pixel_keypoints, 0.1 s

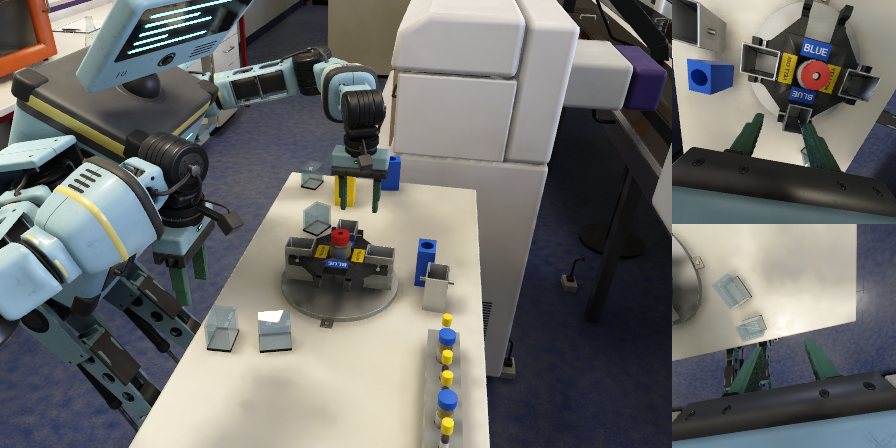R -222 93 861, -1 85 52, -19 51 -84, 55. L 49 -41 1167, -1 86 51, -98 -10 15, 55. Base. Camera 727, 1 -86 -52

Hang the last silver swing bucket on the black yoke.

R350492498368570499348614499 L526392499507469499542474499 B543479500
